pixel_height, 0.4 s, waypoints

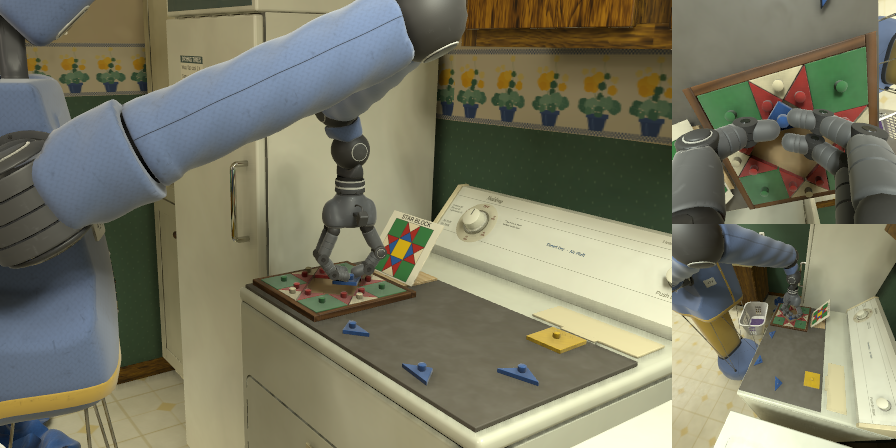R 31 468 1362, 0 100 0, -97 0 -26, 4, tips 0 -16 158, 15 12 161, -15 9 159. Base. Camera 523, 0 25 97, 100 -1 0

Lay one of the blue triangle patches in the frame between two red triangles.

R344277051501497501496t500502499i500497498m500501500 B500500500
